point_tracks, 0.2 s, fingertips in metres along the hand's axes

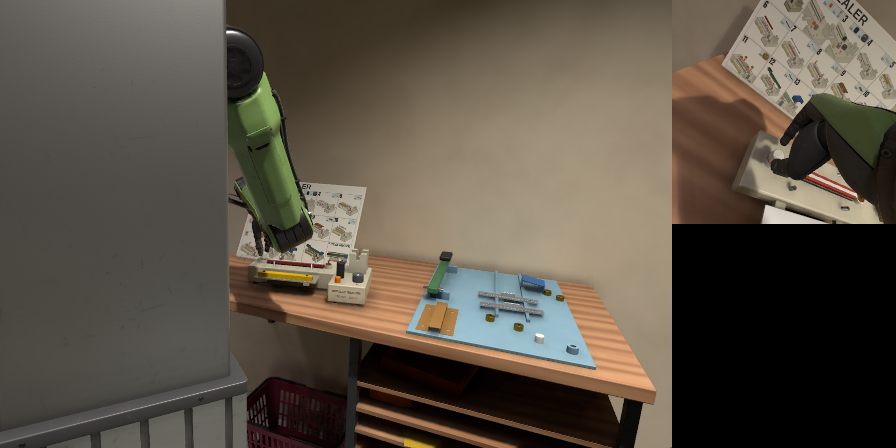R -212 75 1223, -3 98 19, 30 -18 94, 12, tips 15 27 124, 15 66 125, 6 43 74, -10 40 66. Base. Camera 1235, 4 -98 -20
0: (263.1, 208.1, 1.199)
1: (260.6, 249.6, 1.208)
2: (265.6, 247.1, 1.238)
3 thumb: (0.015, 0.027, 0.124)
4 index: (0.015, 0.066, 0.125)
5 middle: (0.006, 0.043, 0.074)
6 ring: (-0.010, 0.040, 0.066)
base: (0.000, 0.000, 0.000)

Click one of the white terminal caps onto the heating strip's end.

0: (262.8, 211.0, 1.198)
1: (260.8, 252.3, 1.209)
2: (264.8, 250.2, 1.234)
3 thumb: (0.015, 0.032, 0.124)
4 index: (0.015, 0.061, 0.125)
6 ring: (-0.010, 0.040, 0.067)
